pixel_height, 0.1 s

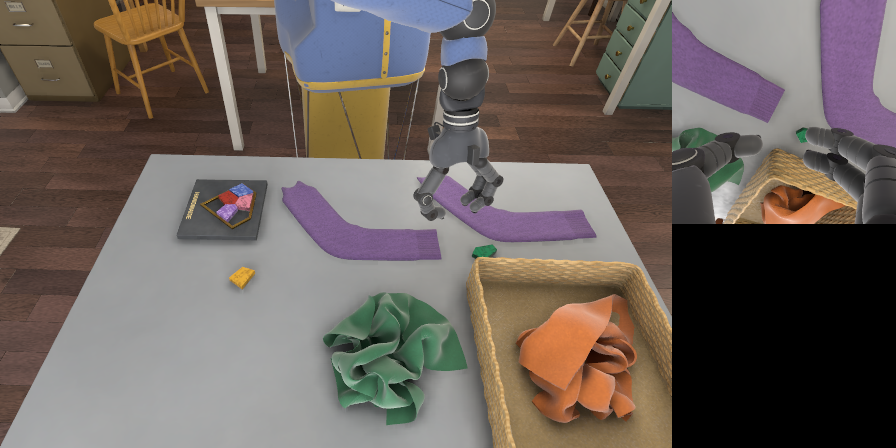R 232 628 627, 9 97 -23, 92 0 39, 48, tips 0 -36 159, 15 34 160, -15 34 160. Camera 726, 0 73 69, 100 0 0

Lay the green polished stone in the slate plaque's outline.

R483219094496504498499t500500500i500500500m500500500
